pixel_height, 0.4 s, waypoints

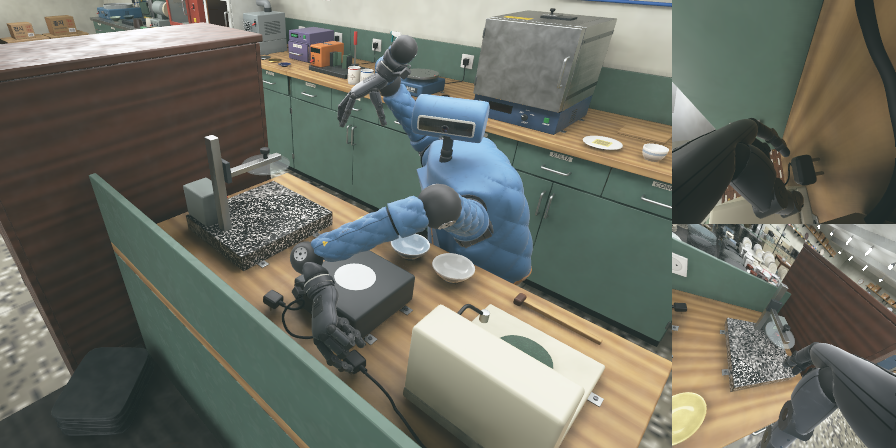R 80 420 1212, 0 100 0, -100 0 0, 96, tips 17 -13 122, 29 106 123, 6 107 125, -18 107 121. L 40 683 592, 74 60 -30, 31 9 95, 32, tips 17 -13 124, 26 -78 125, 6 -44 75, -13 -40 67. Camera 741, 0 54 84, 100 -1 0

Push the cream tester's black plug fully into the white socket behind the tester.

R362120321 L353359038500500500491t500494500i500508500m500500500r500500500
